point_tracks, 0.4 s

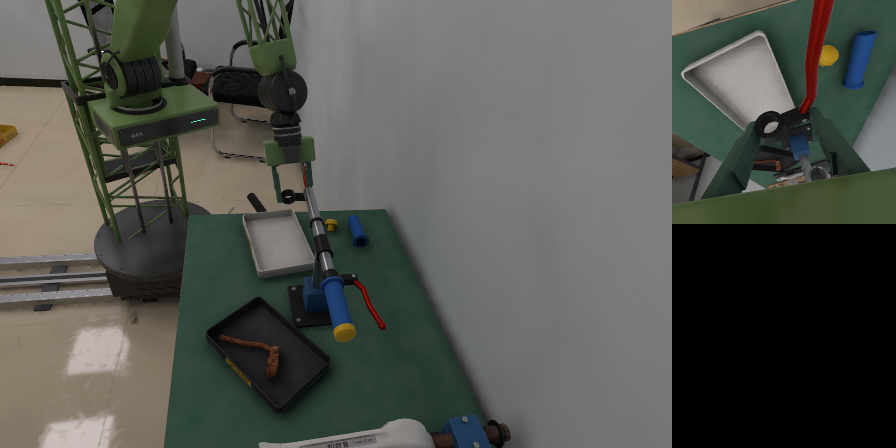R -98 -62 974, 8 94 34, 97 -15 18, 63. Camera 694, 12 -77 -63
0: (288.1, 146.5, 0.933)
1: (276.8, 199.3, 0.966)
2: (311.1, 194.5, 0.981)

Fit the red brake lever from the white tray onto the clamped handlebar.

0: (294.4, 136.6, 0.921)
1: (285.3, 189.6, 0.960)
2: (315.9, 185.3, 0.971)
